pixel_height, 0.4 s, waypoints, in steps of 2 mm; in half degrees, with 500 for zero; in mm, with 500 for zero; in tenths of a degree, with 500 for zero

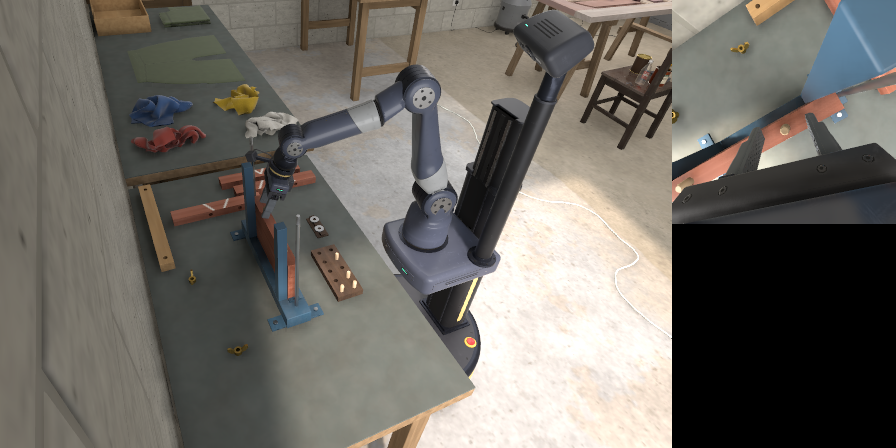R -142 832 991, -34 94 -6, -20 -1 98, 57. Base. Camera 1789, 5 67 75, 100 -7 0

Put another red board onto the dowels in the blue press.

R268190491501498493500 B500500500
